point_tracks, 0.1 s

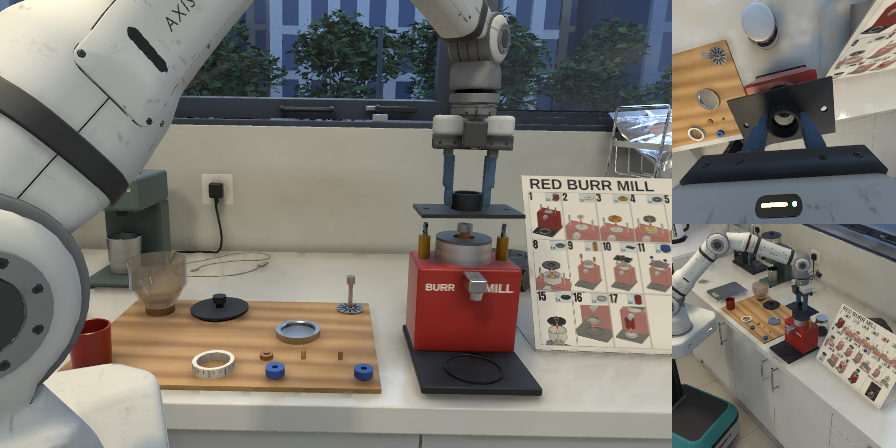R 197 -40 735, -2 98 22, 99 5 -14, 44. Base. Camera 1158, 2 -98 -21
0: (472.1, 115.0, 0.709)
1: (444.5, 195.8, 0.739)
2: (487.9, 197.5, 0.730)
base: (0.000, 0.000, 0.000)

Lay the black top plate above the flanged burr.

0: (471.5, 119.4, 0.709)
1: (447.4, 200.1, 0.739)
2: (484.0, 201.5, 0.732)
base: (0.000, 0.000, 0.001)
